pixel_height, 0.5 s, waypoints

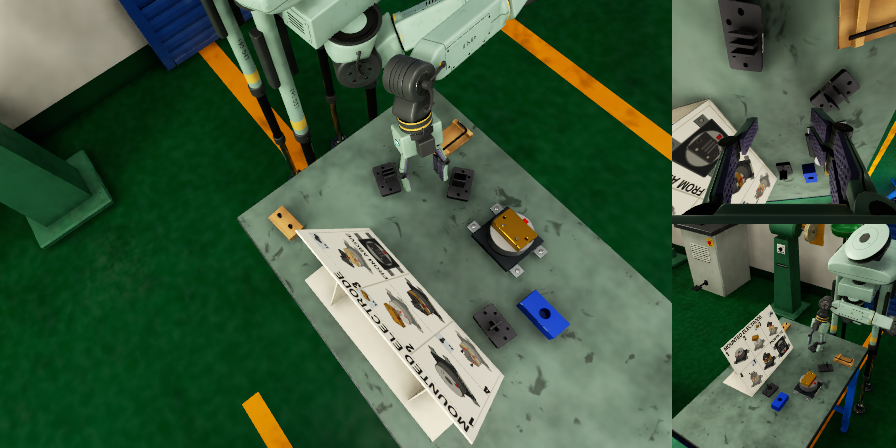R 91 842 424, 15 94 -30, 93 -2 38, 66. Base. Camera 949, -11 93 36, 99 12 0

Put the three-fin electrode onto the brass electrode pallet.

R386165072528513512500 B500500500
